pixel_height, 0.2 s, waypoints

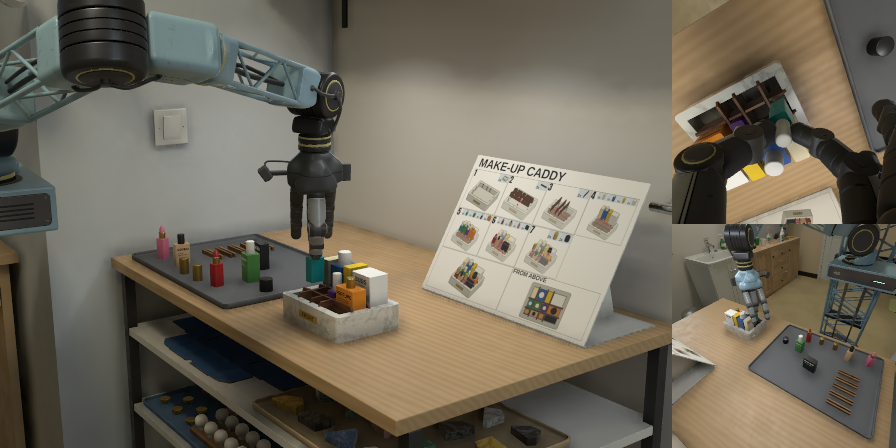R -42 405 1596, -1 100 6, -9 -6 99, 11, tips 0 -19 175, 30 95 176, 0 15 177, -30 95 176. Camera 544, 0 22 97, 100 1 0

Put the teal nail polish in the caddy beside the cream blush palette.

R314245135499498499489t500508497i500500500m500488496r500500500
